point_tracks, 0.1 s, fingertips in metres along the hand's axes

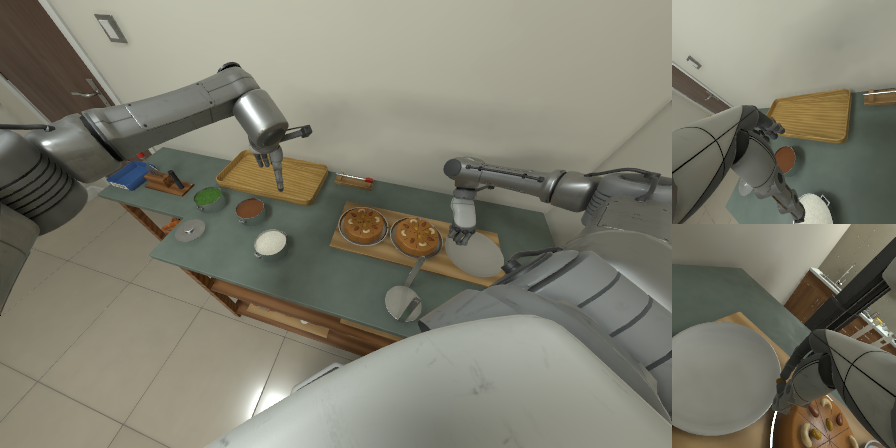R 411 50 773, 0 64 77, -13 76 -63, 0, tips 18 41 122, 19 61 123, 7 48 69, -11 46 61. L -173 -146 646, 0 63 78, 46 69 -56, 104, tips 9 10 133, 25 -112 135, 7 -113 135, -11 -113 131. Base. Camera 1503, 0 -63 -78
0: (470.3, 214.3, 0.680)
1: (453.6, 235.3, 0.779)
2: (454.8, 239.9, 0.766)
3 thumb: (0.018, 0.041, 0.122)
4 index: (0.019, 0.061, 0.123)
5 middle: (0.007, 0.048, 0.069)
6 ring: (-0.011, 0.046, 0.061)
10: (265.0, 133.3, 0.553)
11: (282.1, 185.2, 0.612)
12: (268.9, 160.9, 0.681)
13 thumb: (0.009, 0.010, 0.133)
14 index: (0.025, -0.112, 0.135)
15 middle: (0.007, -0.113, 0.135)
16 ring: (-0.011, -0.113, 0.131)
base: (0.000, 0.000, 0.000)

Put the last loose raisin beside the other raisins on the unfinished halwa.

0: (459.1, 209.1, 0.678)
1: (443.8, 231.1, 0.776)
2: (445.0, 235.7, 0.763)
3 thumb: (0.018, 0.046, 0.120)
4 index: (0.020, 0.057, 0.121)
5 middle: (0.007, 0.048, 0.068)
10: (264.9, 133.4, 0.553)
11: (282.0, 185.3, 0.612)
12: (268.8, 160.9, 0.681)
